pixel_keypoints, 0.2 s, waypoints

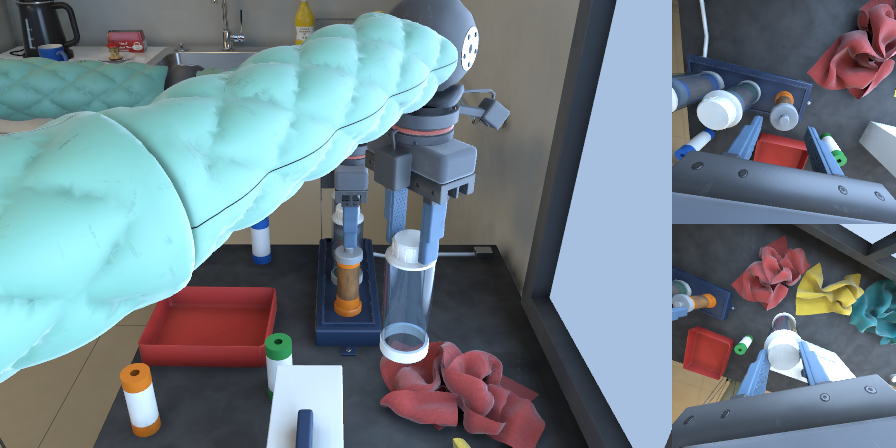R 82 19 615, 0 87 48, 60 39 -70, 41. L 22 7 905, 0 87 49, 0 49 -87, 59. Camera 1416, 0 -88 -48

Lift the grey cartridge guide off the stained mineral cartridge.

R582367499558510494591539505 L513411506512533506511496505
